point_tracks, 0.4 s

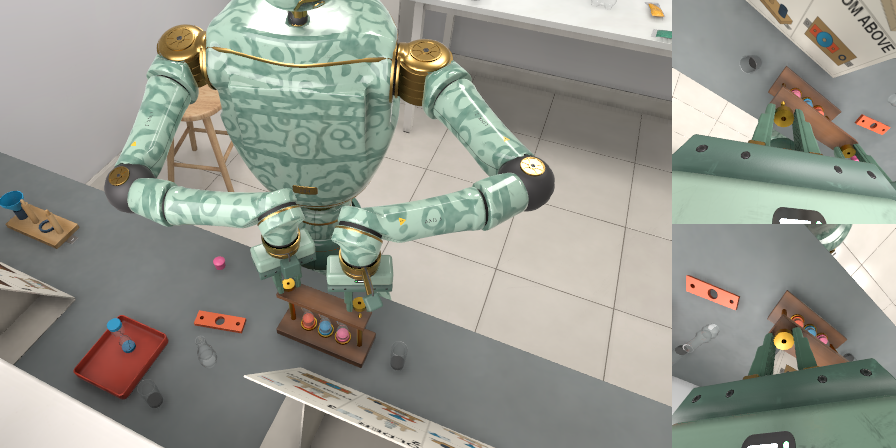R -95 118 1029, 2 66 75, 91 -33 27, 25. L 44 149 960, 3 66 75, -100 1 3, 25. Base. Camera 1002, -2 -66 -75
0: (281.5, 244.6, 0.938)
1: (276.5, 286.5, 1.023)
2: (297.7, 278.3, 1.035)
10: (358.8, 264.0, 0.871)
11: (346.4, 303.1, 0.961)
12: (370.8, 302.9, 0.960)
base: (0.000, 0.000, 0.000)

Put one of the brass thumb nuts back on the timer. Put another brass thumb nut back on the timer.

0: (281.6, 245.5, 0.939)
1: (282.5, 285.0, 1.027)
2: (291.9, 281.4, 1.032)
10: (358.5, 271.7, 0.891)
11: (353.0, 309.1, 0.981)
12: (363.6, 309.1, 0.980)
